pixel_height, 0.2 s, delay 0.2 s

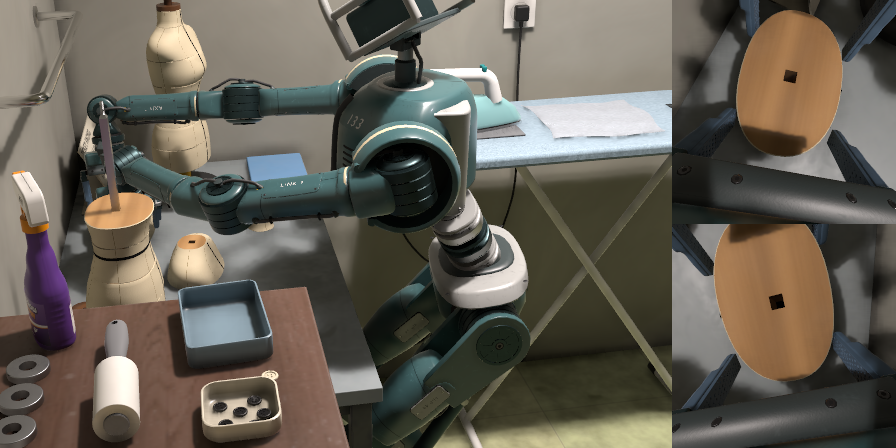R -498 816 1869, 9 97 -22, -94 1 -34, 110. L -458 820 1760, -18 85 49, 94 0 34, 110. Base. Camera 872, -1 42 91, 100 3 0

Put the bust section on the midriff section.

R118203056500500500490 L126225052500500500490 B500500500
